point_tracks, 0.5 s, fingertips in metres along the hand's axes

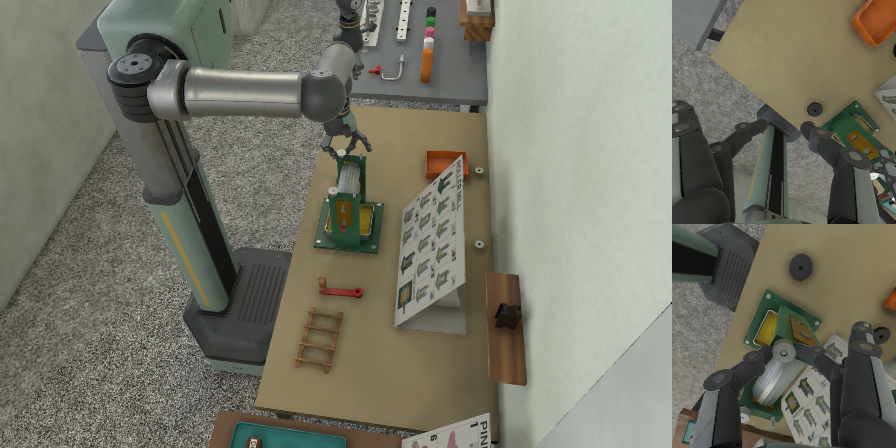R 15 -210 1475, 5 62 78, 91 -35 22, 22, tips 0 -21 145, 23 82 144, 0 19 146, -23 78 145. L 47 -484 1597, 4 63 78, 50 66 -56, 38, tips 0 29 145, 23 -100 131, 0 -27 147, -23 -103 129. Base. Camera 1277, -5 -62 -78
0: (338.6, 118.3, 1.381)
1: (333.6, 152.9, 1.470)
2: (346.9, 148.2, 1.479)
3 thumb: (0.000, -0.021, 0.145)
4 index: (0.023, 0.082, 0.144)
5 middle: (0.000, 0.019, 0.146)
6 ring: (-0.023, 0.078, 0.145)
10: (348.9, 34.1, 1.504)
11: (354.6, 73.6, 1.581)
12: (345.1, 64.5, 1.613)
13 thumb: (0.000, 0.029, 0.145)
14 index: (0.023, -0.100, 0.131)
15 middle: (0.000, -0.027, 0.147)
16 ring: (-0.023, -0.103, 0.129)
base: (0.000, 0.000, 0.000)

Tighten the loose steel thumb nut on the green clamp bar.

0: (338.4, 117.9, 1.381)
1: (337.1, 156.2, 1.461)
2: (343.4, 144.8, 1.489)
3 thumb: (0.000, -0.025, 0.145)
4 index: (0.023, 0.088, 0.141)
5 middle: (0.000, 0.023, 0.146)
6 ring: (-0.023, 0.082, 0.143)
10: (348.9, 34.1, 1.503)
11: (354.6, 73.6, 1.581)
12: (345.2, 64.5, 1.613)
13 thumb: (0.000, 0.028, 0.145)
14 index: (0.023, -0.103, 0.128)
16 ring: (-0.023, -0.104, 0.129)
